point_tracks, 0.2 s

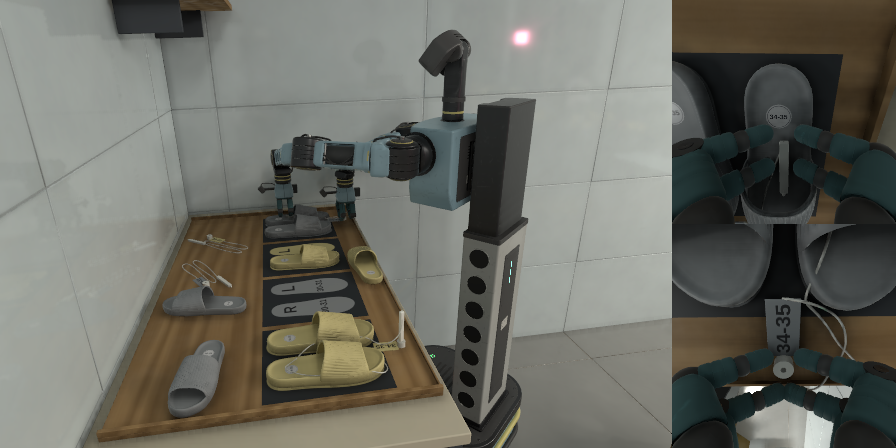R 36 -11 1615, 3 93 37, -15 -36 92, 17, tips 19 -17 109, 19 16 109, -19 6 108, -19 -6 108. L -185 -25 1638, 3 93 36, -15 -36 92, 17, tips 19 16 109, 19 -17 109, -19 -16 109, -19 17 109. Base. Camera 599, -3 -93 -37
0: (344.2, 188.4, 1.571)
1: (345.8, 221.8, 1.598)
2: (344.1, 218.3, 1.632)
3: (0.019, -0.017, 0.109)
4: (0.019, 0.016, 0.109)
5: (-0.019, 0.006, 0.108)
6: (-0.019, -0.006, 0.108)
10: (282.4, 184.8, 1.594)
11: (284.5, 214.4, 1.655)
12: (285.0, 217.9, 1.621)
13: (0.019, 0.016, 0.109)
14: (0.019, -0.017, 0.109)
15: (-0.019, -0.016, 0.109)
16: (-0.019, 0.017, 0.109)
base: (0.000, 0.000, 0.000)

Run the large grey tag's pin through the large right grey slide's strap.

0: (344.8, 192.7, 1.574)
1: (345.9, 225.3, 1.607)
2: (344.9, 223.2, 1.627)
3: (0.019, -0.013, 0.107)
4: (0.019, 0.009, 0.105)
5: (-0.019, 0.003, 0.105)
6: (-0.019, -0.003, 0.105)
10: (282.6, 185.9, 1.596)
11: (284.7, 215.5, 1.657)
12: (285.1, 219.0, 1.623)
